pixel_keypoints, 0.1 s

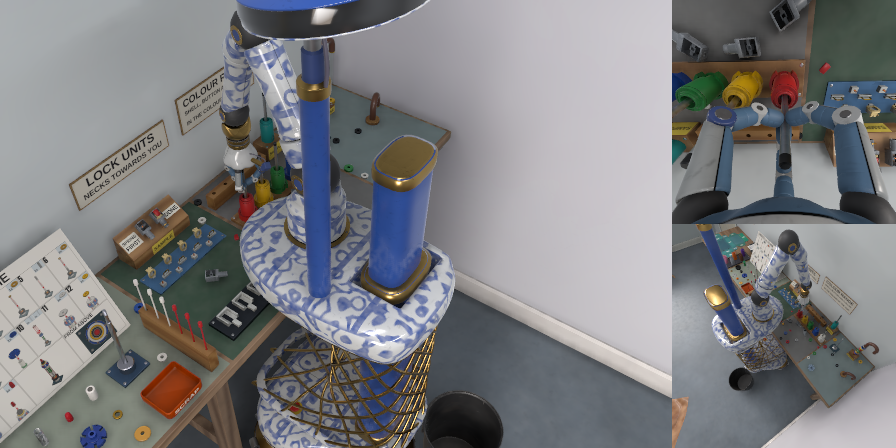R -253 -107 1834, 0 69 72, -91 29 -28, 4, tips 0 -9 131, 10 5 132, -9 5 132. Base. Camera 1376, 0 -69 -72

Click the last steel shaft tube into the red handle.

R404391500411440499405442501t500501498i497498498m503499498 B500500500
